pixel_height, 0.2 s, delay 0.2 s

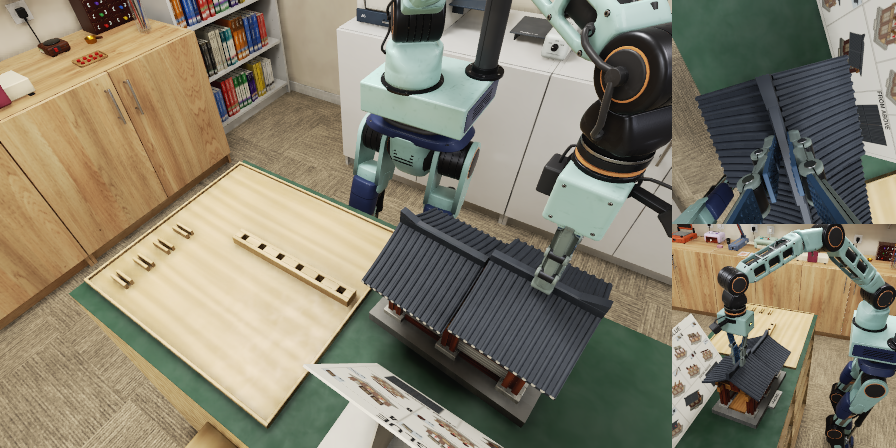R 254 449 325, 0 100 0, -66 0 -75, 12. Base. Camera 691, -4 72 69, 100 6 0

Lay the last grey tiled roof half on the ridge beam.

R544274235500500500488 B500500500
